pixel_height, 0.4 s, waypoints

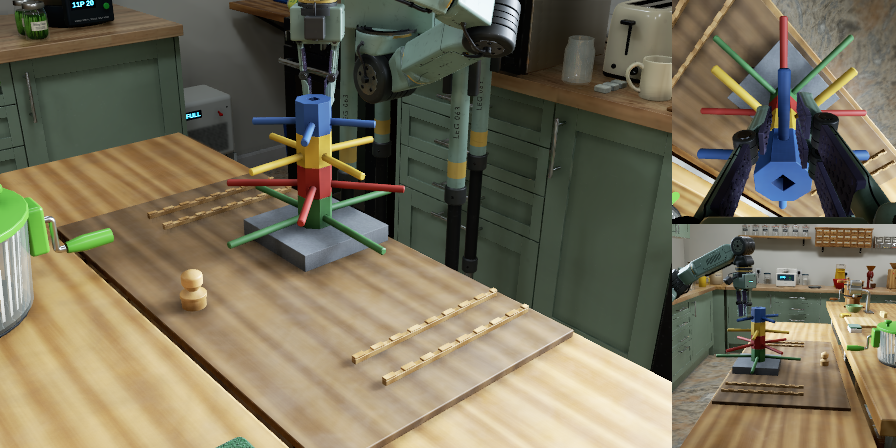R -32 369 1296, -1 100 -4, 99 0 -10, 23. Base. Camera 621, 0 43 90, 100 1 0

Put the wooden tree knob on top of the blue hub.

R317061307500500500500 B500500500
